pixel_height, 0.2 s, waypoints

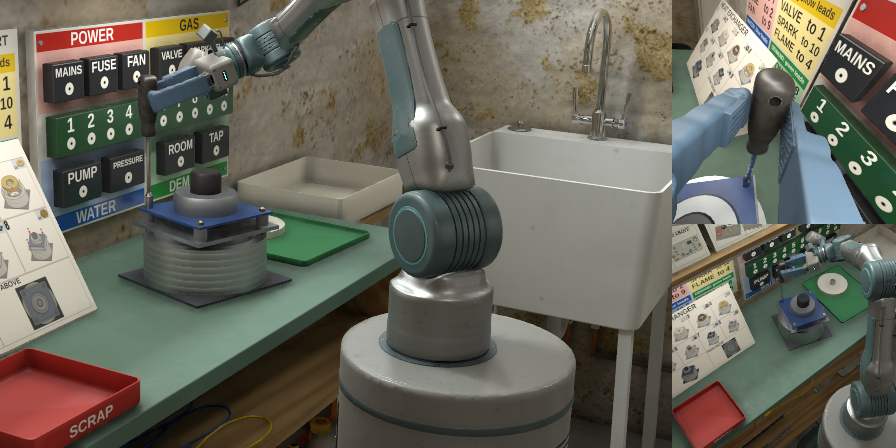R -308 313 1857, -84 34 -42, -45 -1 89, 32. Base. Camera 632, 1 27 96, 100 -4 0

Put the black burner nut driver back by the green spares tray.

R146093326500499500468 B499499500
